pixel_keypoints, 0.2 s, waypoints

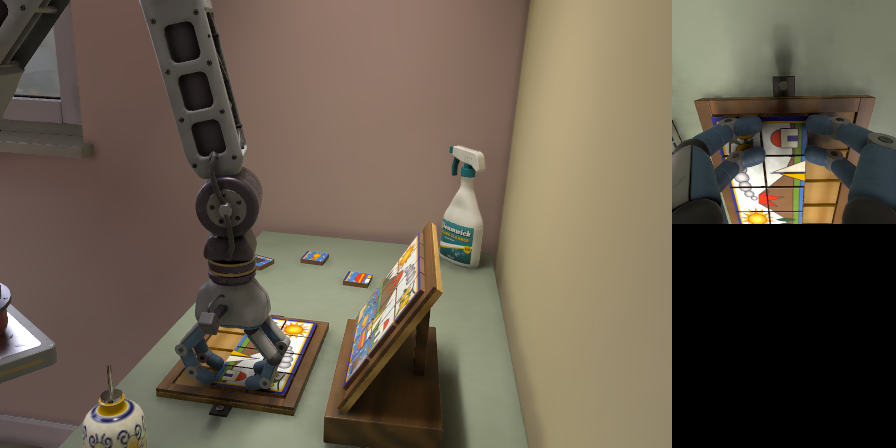R -137 210 810, -3 95 31, -98 -8 15, 43, tips 19 -29 131, 18 30 131, -18 30 131, -18 -28 130. Base. Camera 1242, 4 -95 -31

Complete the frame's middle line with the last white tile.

R397604498423729498375721499t500498500i500502500m500502500r500498500 B500500500
